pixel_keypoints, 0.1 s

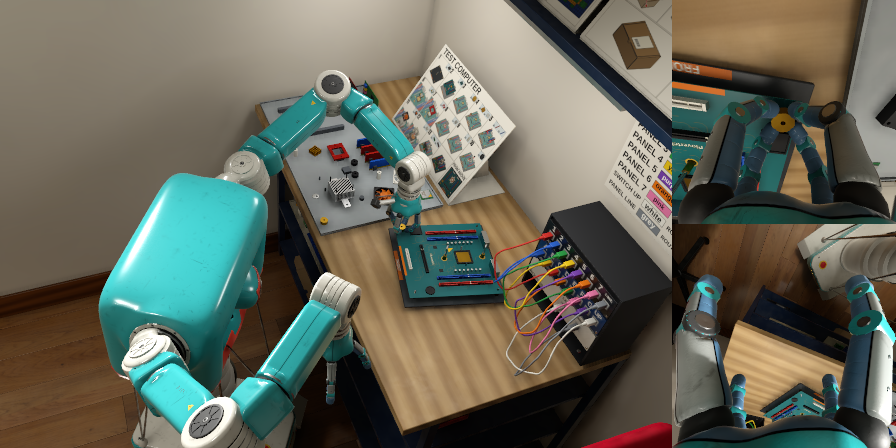R -12 269 1227, -6 68 73, -3 -73 68, 126, tips 0 -73 123, 72 0 123, 0 72 123, -72 0 123. L 180 6 1745, -6 68 73, -87 -39 29, 17, tips 0 14 123, 15 0 123, 0 -16 123, -15 0 122. Base. Camera 1326, 5 -68 -73

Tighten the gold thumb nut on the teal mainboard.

R496655500r500500500 L570455500557496502571507499t500503500i503500500m500498500r497500500 B500500500
